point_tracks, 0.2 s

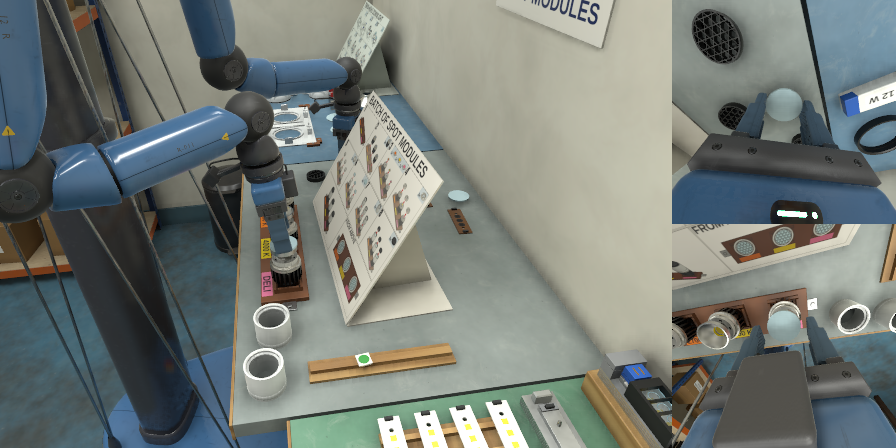R -97 19 853, 16 81 56, 15 54 -83, 61. L 35 -185 1299, 4 83 56, 40 -52 75, 48. Base. Camera 605, -4 -83 -56
0: (264.5, 174.9, 0.786)
1: (279.5, 221.1, 0.887)
2: (282.0, 246.8, 0.819)
10: (346.8, 112.3, 1.232)
11: (352.7, 149.6, 1.325)
12: (343.2, 160.1, 1.273)
base: (0.000, 0.000, 0.000)

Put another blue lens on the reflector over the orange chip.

0: (264.4, 174.9, 0.785)
1: (279.3, 221.1, 0.886)
2: (281.9, 246.8, 0.819)
10: (341.5, 103.9, 1.198)
11: (348.1, 142.7, 1.289)
12: (338.8, 152.9, 1.241)
